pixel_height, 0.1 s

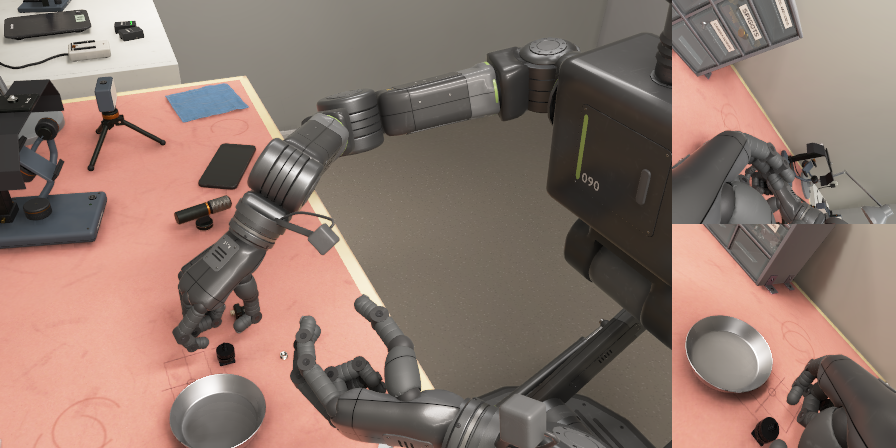R -142 582 560, -6 100 -5, -78 -8 -62, 22, tips 16 21 106, 17 72 107, 6 44 74, -10 40 66, -22 39 59. L 2 406 414, -35 -23 91, 91 -32 27, 36, tips 15 -21 124, 23 -72 126, 7 -72 125, -10 -40 66, -21 -39 60. Camera 616, 0 58 81, 100 0 0

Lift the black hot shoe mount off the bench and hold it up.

R220340032500511500501t500501500i500500500m500500500r500500501l501500501 L337321209500500500501t500500500i500500500m500500500r500500500l500500499
